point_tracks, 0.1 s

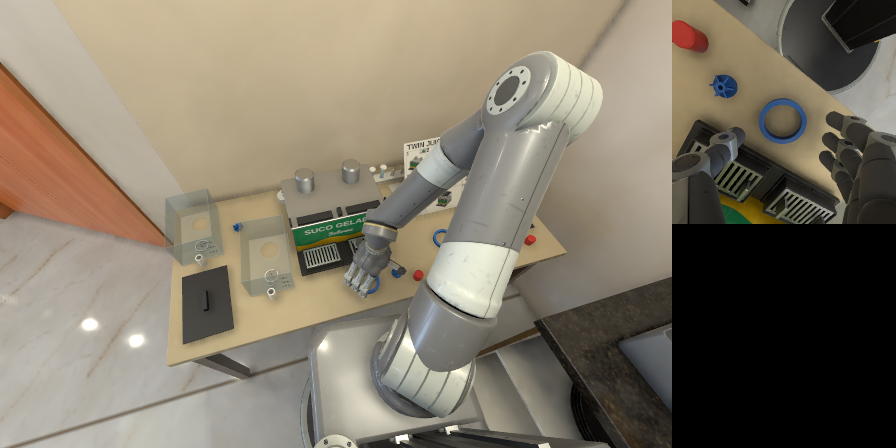R 109 166 916, -2 58 81, -66 60 -45, 105, tips 0 -65 176, 30 63 178, 0 63 178, -30 63 178. Base. Camera 920, 0 -57 -82
0: (372.5, 255.2, 0.818)
1: (379.0, 260.4, 0.943)
2: (356.2, 286.2, 0.888)
3: (0.000, -0.065, 0.176)
4: (0.030, 0.063, 0.178)
5: (0.000, 0.063, 0.178)
6: (-0.030, 0.063, 0.178)
base: (0.000, 0.000, 0.000)

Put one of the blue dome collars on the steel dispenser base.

0: (371.8, 258.5, 0.833)
1: (377.6, 264.0, 0.957)
2: (356.7, 287.8, 0.905)
3: (0.000, -0.057, 0.176)
4: (0.030, 0.059, 0.178)
5: (0.000, 0.059, 0.178)
6: (-0.030, 0.059, 0.178)
